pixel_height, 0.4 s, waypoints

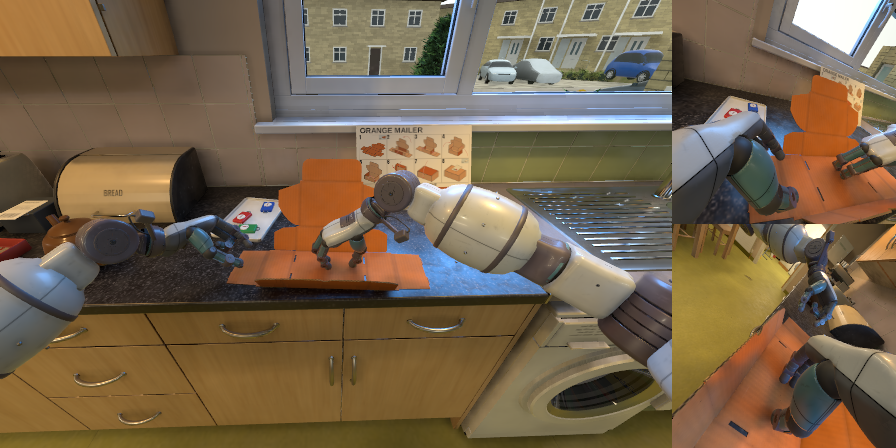R 11 466 512, -2 98 18, -100 -2 0, 46, tips 20 26 153, 30 90 154, 6 94 155. L -236 414 494, 78 63 -1, -2 1 -100, 31, tips 21 -22 153, 22 -93 154, 9 -54 93. Base. Head 0 34. Camera 490, 0 56 83, 100 0 0

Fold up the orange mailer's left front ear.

R340263014500500499503t501498500i500502501m500500500 L244280033500501499499t500500500i499501500m500500500 B500500500 E499500
